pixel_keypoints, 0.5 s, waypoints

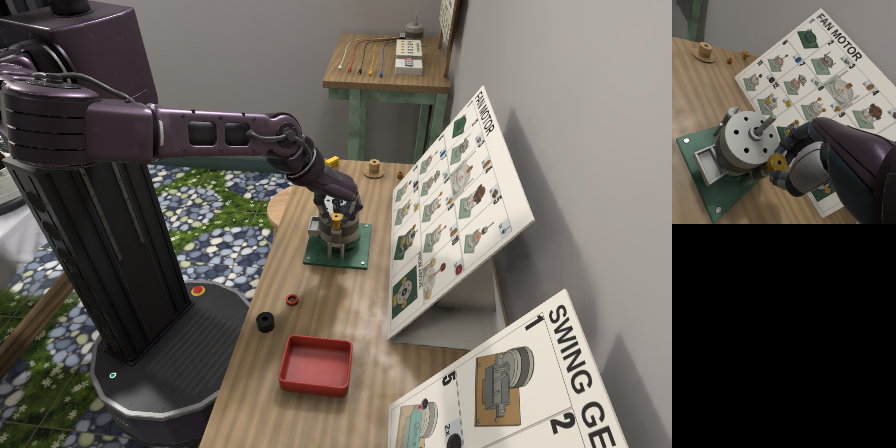R 0 -12 757, -1 78 63, 97 -15 20, 15, tips 11 27 104, 20 56 105, 4 53 104, -8 34 51, -17 33 46. Base. Camera 578, 0 -78 -63

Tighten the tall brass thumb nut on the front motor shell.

R500399499495484513504492488t503505499i499497500m501500501r500500497l500501497 B500500500
